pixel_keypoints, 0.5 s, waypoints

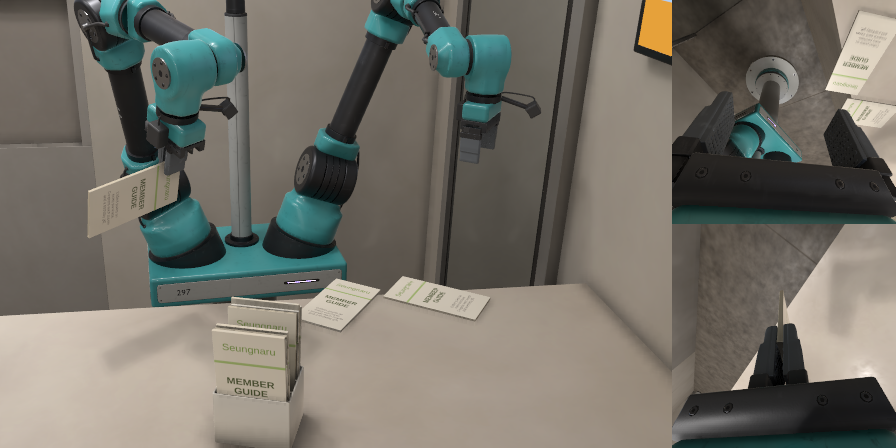R -285 -104 1348, -22 75 62, 72 56 -42, 4. L 289 -153 1582, -2 91 41, -46 35 -81, 94. Camera 733, 2 -92 -39

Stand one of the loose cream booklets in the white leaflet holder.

R286306439324393441329397437 L646301500
